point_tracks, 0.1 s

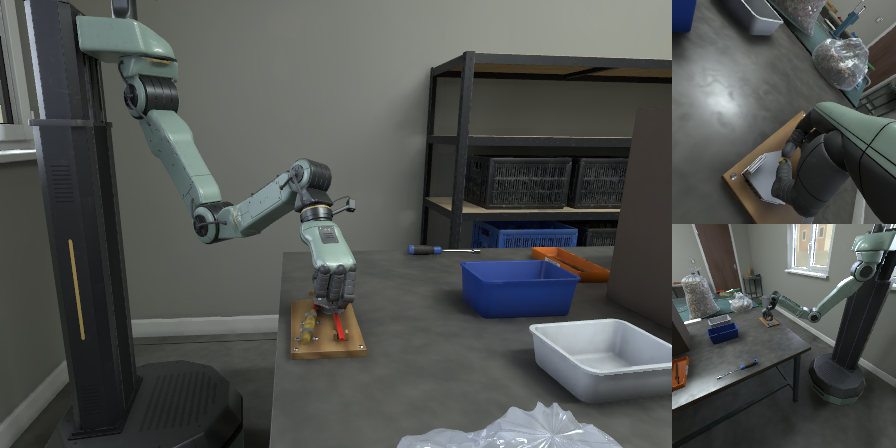R -8 159 808, -10 96 28, 41 29 -86, 2, tips 21 41 128, 24 69 130, 8 54 75, -13 52 67. Base. Camera 361, 1 -98 -22
0: (337.2, 246.5, 0.775)
1: (328.9, 300.9, 0.817)
2: (333.3, 305.9, 0.799)
3: (0.021, 0.041, 0.128)
4: (0.024, 0.069, 0.130)
5: (0.008, 0.054, 0.075)
6: (-0.013, 0.052, 0.067)
base: (0.000, 0.000, 0.000)

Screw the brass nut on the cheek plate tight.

0: (337.3, 247.5, 0.774)
1: (327.2, 301.9, 0.816)
2: (336.2, 307.0, 0.799)
3: (0.021, 0.038, 0.128)
4: (0.023, 0.072, 0.130)
5: (0.008, 0.054, 0.076)
6: (-0.013, 0.051, 0.068)
